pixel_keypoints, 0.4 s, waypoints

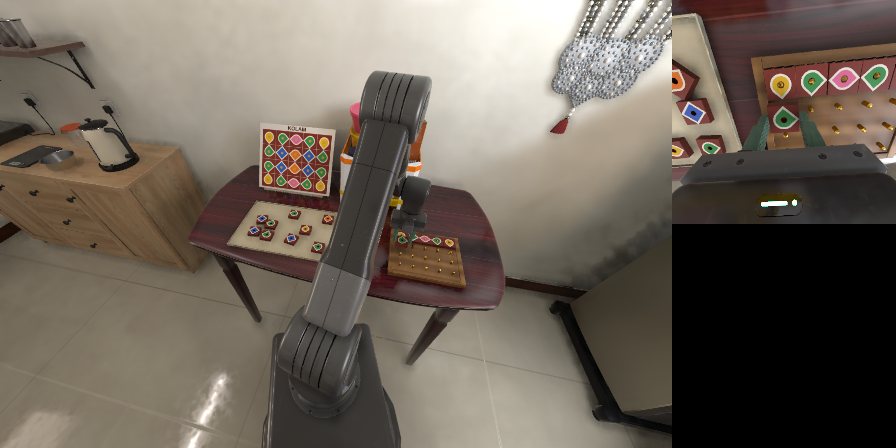R 246 55 888, 0 70 71, 98 15 -16, 43. Base. Camera 733, 0 -70 -71

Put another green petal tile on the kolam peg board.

R571488509557522507572525509 B500500500
